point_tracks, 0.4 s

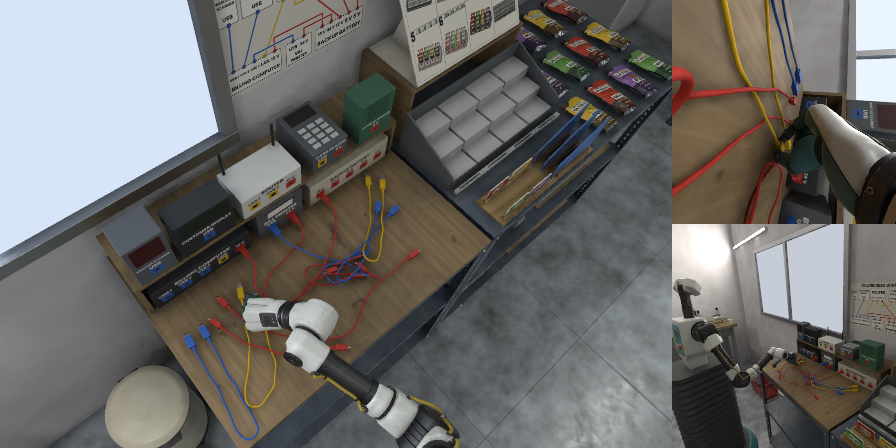R -186 195 1179, -27 -23 94, -94 26 -20, 1, tips 15 34 124, 17 58 126, 7 43 70, -10 40 63, -21 39 57. Base. Camera 1967, 5 -50 -86
0: (263.3, 326.0, 1.066)
1: (261.2, 303.5, 1.181)
2: (252.4, 306.1, 1.177)
3: (0.015, 0.034, 0.124)
4: (0.017, 0.058, 0.126)
5: (0.007, 0.043, 0.070)
6: (-0.010, 0.040, 0.063)
7: (-0.021, 0.039, 0.057)
base: (0.000, 0.000, 0.000)

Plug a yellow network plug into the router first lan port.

0: (263.3, 326.3, 1.067)
1: (260.9, 303.9, 1.181)
2: (252.7, 306.4, 1.177)
3: (0.018, 0.059, 0.113)
4: (0.021, 0.031, 0.113)
5: (0.007, 0.043, 0.066)
6: (-0.010, 0.040, 0.059)
7: (-0.021, 0.039, 0.054)
